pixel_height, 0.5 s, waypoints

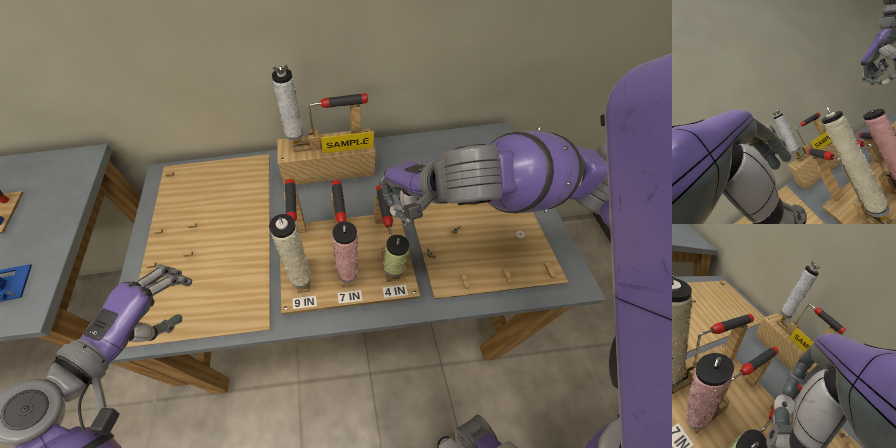R 80 550 385, -9 100 -3, -43 -1 90, 7, tips 18 30 107, 18 61 108, 7 44 65, -10 42 58. L -299 549 215, 31 81 50, -20 57 -79, 51, tips 15 -14 124, 24 -80 125, 6 -79 125, -10 -40 66. Base. Camera 861, -5 84 55, 100 6 0

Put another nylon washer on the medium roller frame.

R343223293497500509493t499503498i501495498m500500500r500499500 L176299313500500500500t500500500r500500500 B500501500
